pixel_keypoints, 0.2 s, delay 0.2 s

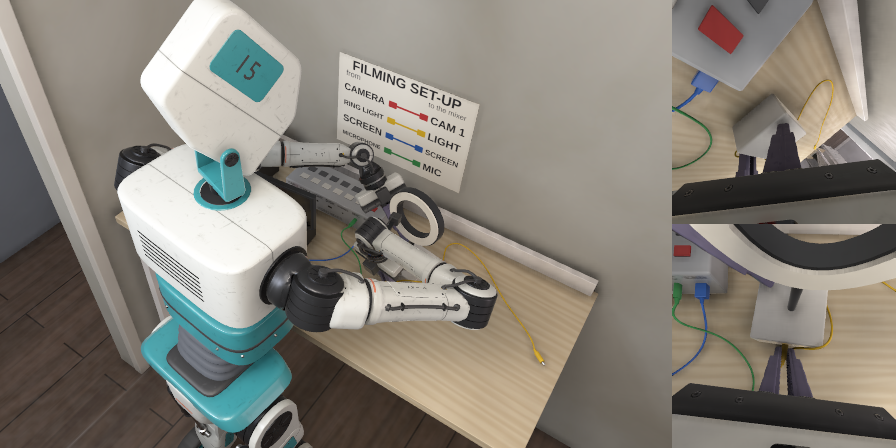R 137 145 1559, 22 48 85, 71 52 -47, 11. L 186 36 1612, 48 84 26, 87 -49 0, 0. Base. Camera 2049, 2 -69 -72

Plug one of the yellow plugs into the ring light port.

R544551500545574502557588498 L547460498570513498564519498 B500500500
